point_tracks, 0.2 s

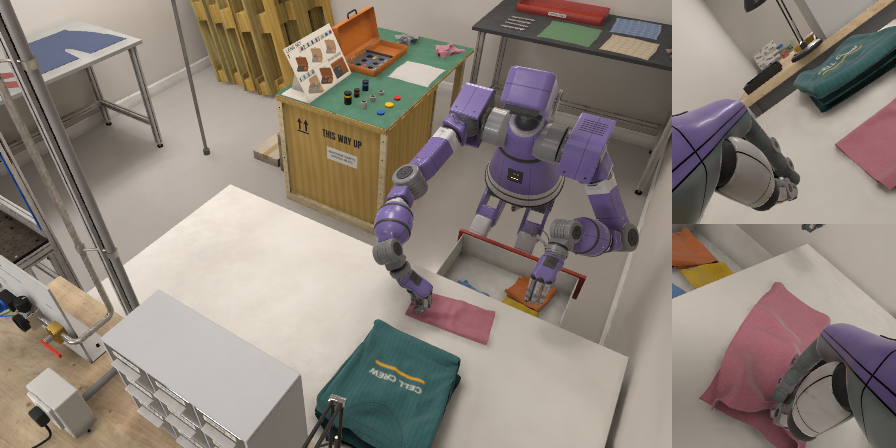R 255 246 1586, 2 74 67, 90 28 -34, 0, tips 16 44 122, 21 57 125, 4 55 124, -13 53 122. L 571 216 1492, -19 90 39, 53 -24 82, 0, tips 14 -43 124, 21 -52 126, 4 -51 125, -13 -51 122. Base. Camera 2067, -2 -75 -67
0: (420.3, 276.0, 1.506)
1: (413.7, 300.9, 1.589)
2: (419.8, 303.0, 1.583)
3: (0.016, 0.044, 0.122)
4: (0.021, 0.057, 0.125)
5: (0.004, 0.055, 0.124)
6: (-0.013, 0.053, 0.122)
10: (544.0, 260.8, 1.445)
11: (530.2, 295.2, 1.500)
12: (528.8, 297.7, 1.484)
13: (0.014, -0.043, 0.124)
14: (0.021, -0.052, 0.126)
15: (0.004, -0.051, 0.125)
16: (-0.013, -0.051, 0.122)
base: (0.000, 0.000, 0.000)

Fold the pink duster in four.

0: (419.7, 275.6, 1.506)
1: (412.4, 300.2, 1.590)
2: (419.9, 302.9, 1.582)
3: (0.015, 0.036, 0.123)
4: (0.021, 0.059, 0.125)
5: (0.004, 0.061, 0.125)
6: (-0.013, 0.060, 0.122)
13: (0.015, -0.046, 0.123)
14: (0.021, -0.049, 0.125)
